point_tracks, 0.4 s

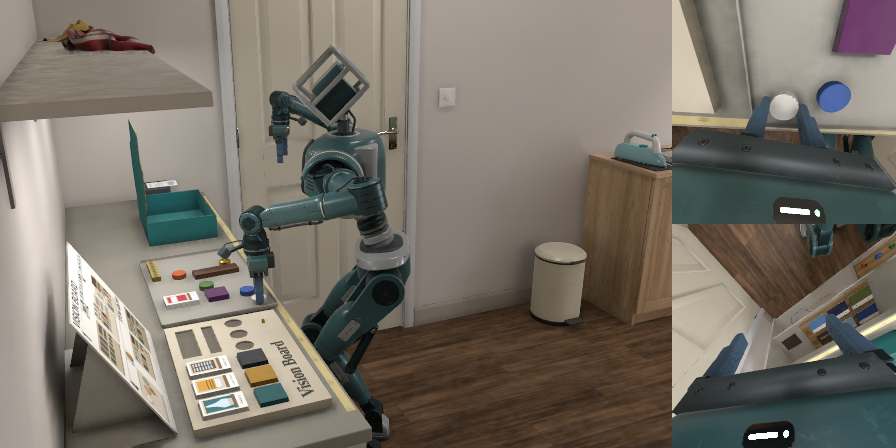R -199 -254 2470, 2 94 33, -7 33 -94, 110. L -203 185 1744, 2 94 33, -20 -32 93, 37. Base. Camera 767, -2 -94 -33
0: (280.1, 122.8, 2.431)
1: (284.0, 150.9, 2.532)
2: (279.0, 158.9, 2.409)
10: (255.2, 251.0, 1.704)
11: (256.9, 288.9, 1.770)
12: (259.0, 298.0, 1.717)
base: (0.000, 0.000, 0.000)

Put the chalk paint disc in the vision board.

10: (254.5, 243.2, 1.694)
11: (256.4, 282.3, 1.756)
12: (258.2, 289.9, 1.710)
